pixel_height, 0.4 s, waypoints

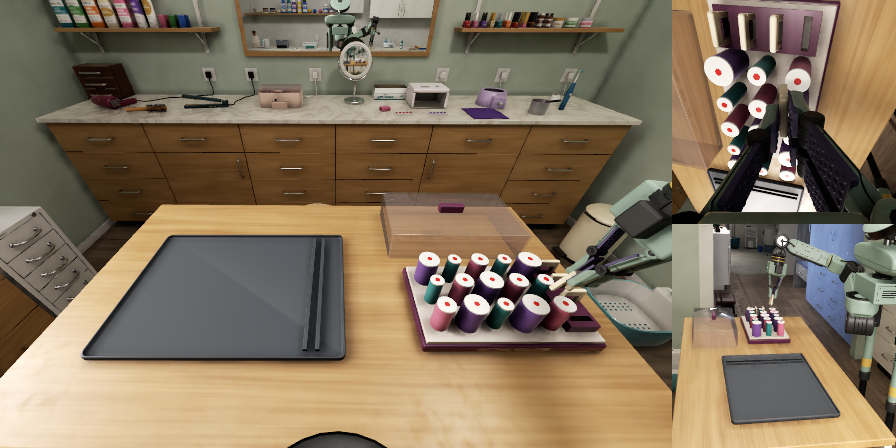R 380 311 267, -16 98 15, 5 16 -98, 7. Base. Camera 473, 0 63 78, 100 0 0

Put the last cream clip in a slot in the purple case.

R610298117501509499493 B500500500
